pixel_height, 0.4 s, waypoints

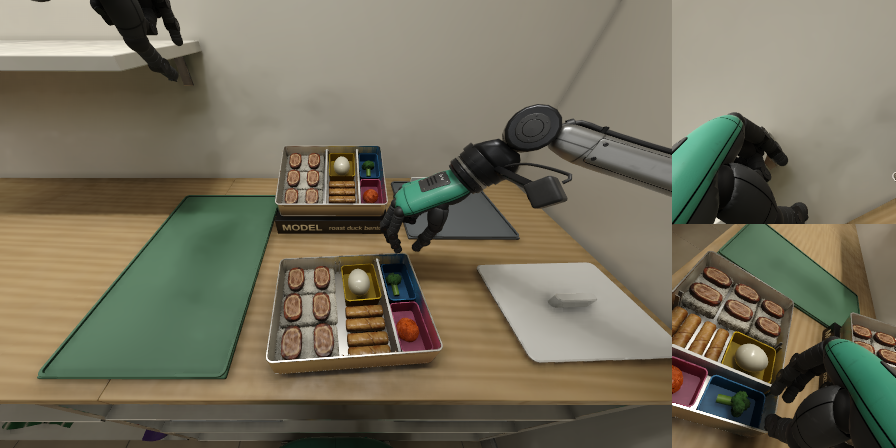R 127 296 272, -1 100 -3, -99 0 12, 18, tips 15 31 125, 23 63 125, 6 64 126, -10 40 66, -21 39 59. L -220 34 379, -1 81 59, 1 59 -81, 26, tips 15 -19 125, 15 -75 125, 7 -43 74, -10 -41 66, -21 -39 60. Base. Head 0 34. Camera 400, 0 67 74, 100 0 0

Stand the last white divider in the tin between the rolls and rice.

R423209103501549499499t500500500i500500500m500500500r500500500l500500500 L170051365500500500501t500500500i500500500m500500500r500500499l500500500 B500500500 E500500
